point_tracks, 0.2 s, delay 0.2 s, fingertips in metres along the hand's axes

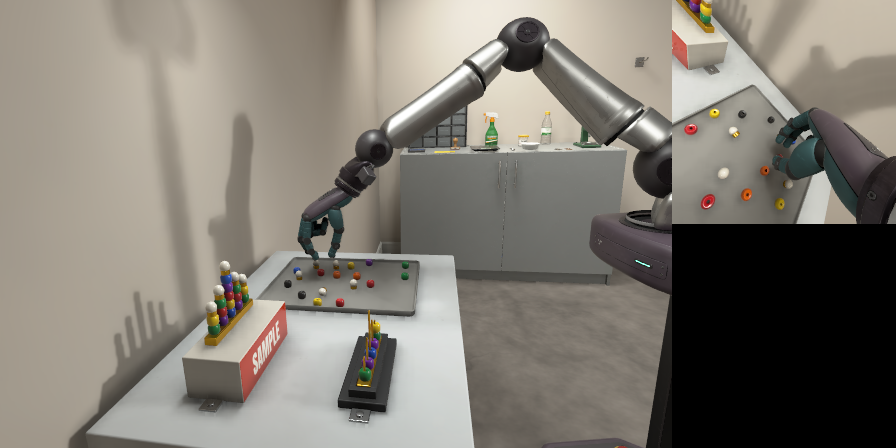R -27 58 936, 4 96 26, -100 6 -4, 19, tips 15 30 125, 24 64 126, 6 65 126, -10 40 66, -21 40 59. Base. Camera 365, -5 -96 -26
0: (319.2, 194.6, 0.905)
1: (331.6, 250.4, 0.937)
2: (312.9, 251.5, 0.935)
3 thumb: (0.015, 0.030, 0.125)
4 index: (0.024, 0.064, 0.126)
5 middle: (0.006, 0.065, 0.126)
6 ring: (-0.010, 0.040, 0.066)
7 little: (-0.021, 0.040, 0.059)
base: (0.000, 0.000, 0.000)

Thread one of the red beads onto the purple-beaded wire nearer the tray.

0: (316.1, 199.3, 0.936)
1: (328.2, 253.2, 0.968)
2: (310.0, 254.2, 0.967)
6 ring: (-0.010, 0.040, 0.065)
